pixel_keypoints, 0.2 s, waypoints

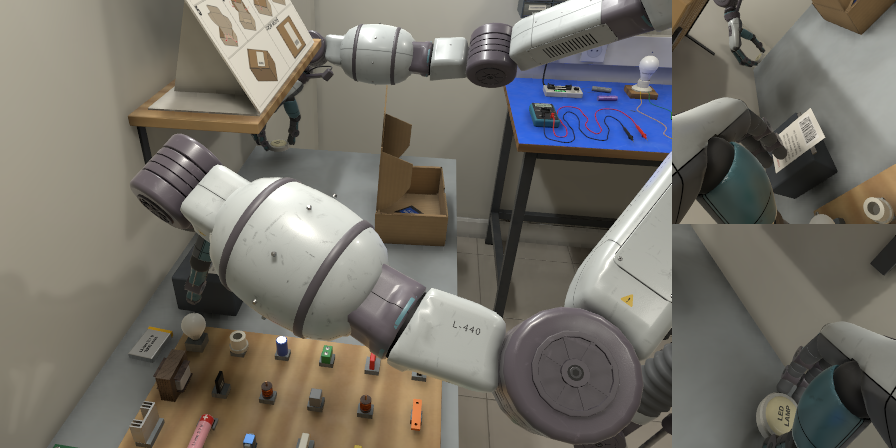R -154 -222 1467, 1 84 54, -92 23 -33, 48, tips 22 22 154, 30 92 155, 6 90 154. L -201 69 847, -25 79 56, -9 55 -83, 84, tips 21 -6 153, 30 -110 155, 6 -110 154. Base. Camera 1467, -1 -84 -55

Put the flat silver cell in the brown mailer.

R438309500450372499432377502t501510499i500493499m500496499 L339497502323626502349558505t500500500i501500500m500500500 B500500500
